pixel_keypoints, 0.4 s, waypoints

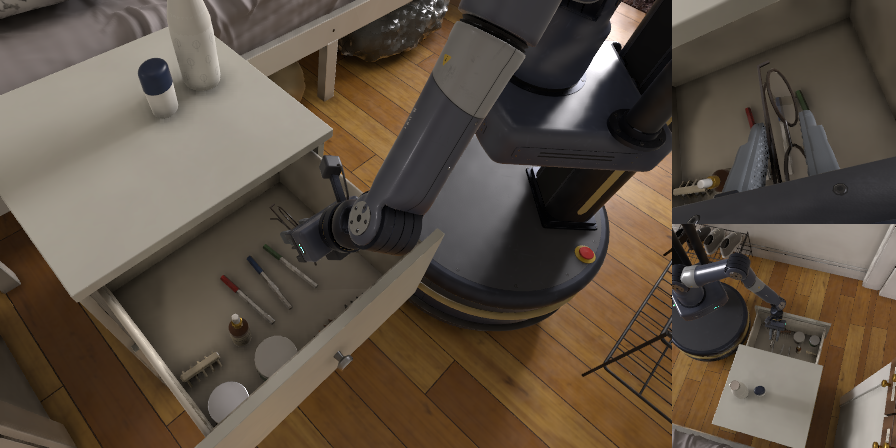R -63 11 706, -54 5 84, 72 -49 49, 29. Camera 784, 7 -55 -83

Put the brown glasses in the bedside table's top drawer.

R477517698447508693468497674
